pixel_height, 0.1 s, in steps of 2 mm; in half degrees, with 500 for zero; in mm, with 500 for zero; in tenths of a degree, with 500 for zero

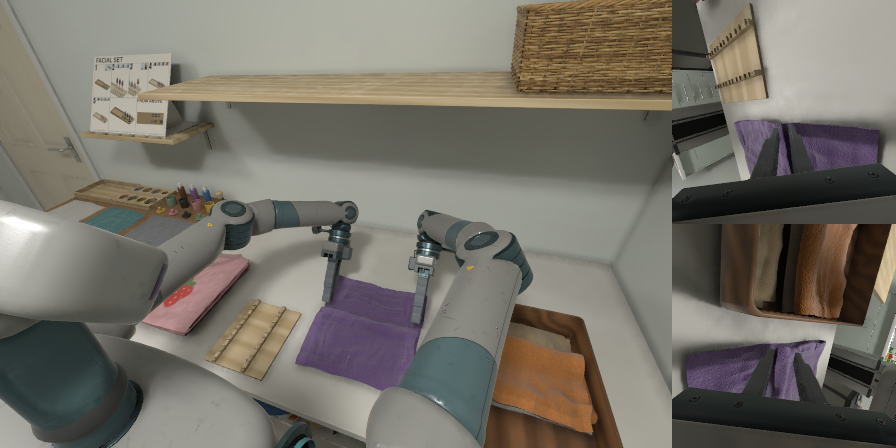R 172 688 575, -26 73 -63, -27 -68 -68, 36. L -69 697 673, -23 78 -58, 29 62 73, 18. Base. Camera 1533, -4 54 84, 100 7 0

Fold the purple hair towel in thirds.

R417309425511500496500 L330290421510500496504 B500500500
